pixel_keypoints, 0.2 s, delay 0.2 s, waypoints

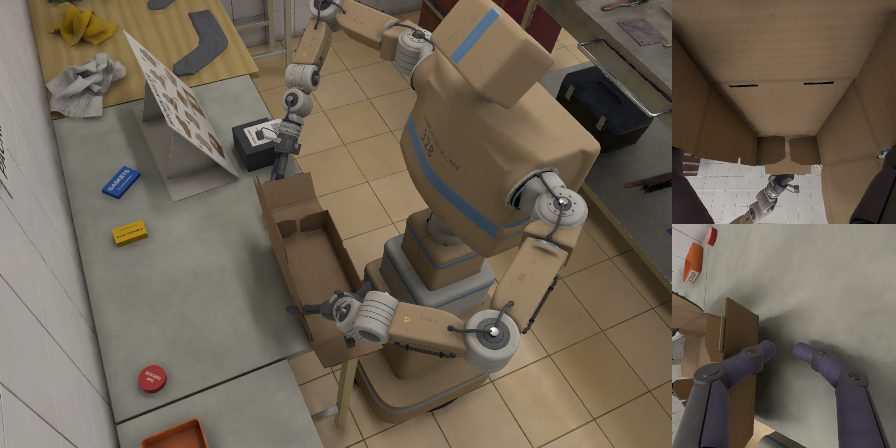R -168 -98 1494, -28 96 3, -27 -11 96, 16, tips 0 -16 146, 0 16 146. L -16 169 1295, -25 -8 96, -94 26 -23, 126, tips 0 97 130, 0 -96 133. Base. Camera 1189, 5 -60 -80

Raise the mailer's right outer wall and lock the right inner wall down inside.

R454395479443460476440458482t500498500i500501500 L506624501463620501521593500t500497502i500501501 B500500500
